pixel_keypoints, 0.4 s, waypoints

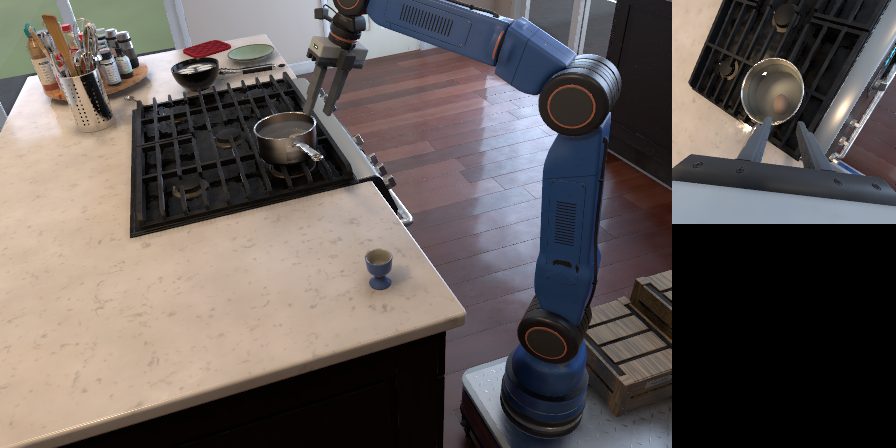R -42 -271 1311, -32 77 55, 78 -12 62, 47. Camera 1603, -10 -82 -57

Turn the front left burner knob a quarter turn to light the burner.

R534271524500336514529351498
